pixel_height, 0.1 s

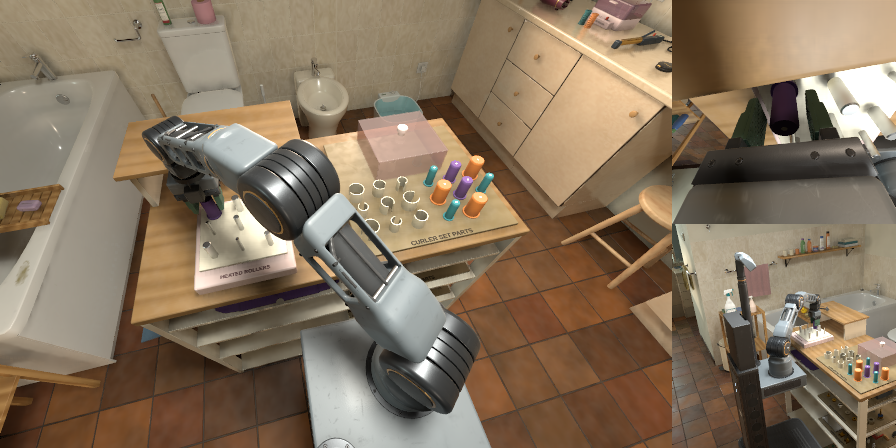R -315 533 435, 0 100 -1, 97 0 23, 50. Base. Camera 620, 0 82 57, 100 0 0

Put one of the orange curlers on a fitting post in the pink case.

R207202090 B500500500
